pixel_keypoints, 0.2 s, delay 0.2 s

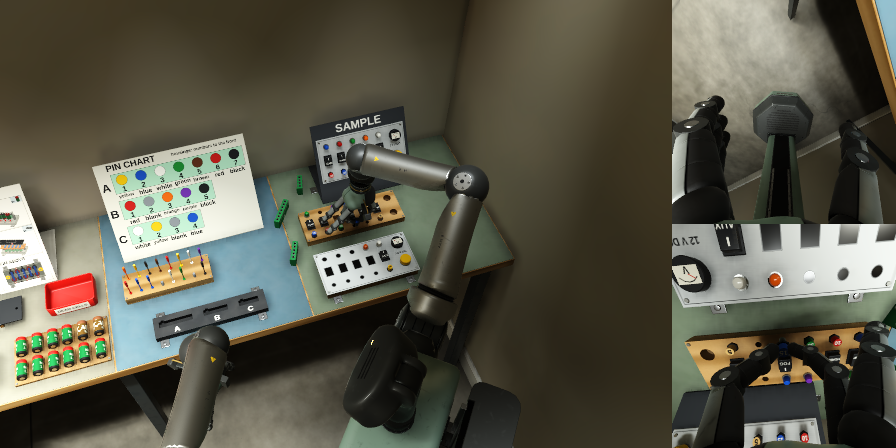R 61 -15 1816, -4 60 80, -95 23 -21, 7, tips 0 -14 144, 23 92 138, 0 11 146, -23 93 137. L -289 407 1488, 0 60 80, 38 -74 55, 126, tips 0 76 145, 23 -74 147, 0 -74 147, -23 -74 147. Base. Camera 2385, 0 -59 -80

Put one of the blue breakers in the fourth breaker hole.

R534486467534523468527525469t500506498i500497502m500490496r500496502 L371721500394711500364792500 B500500500
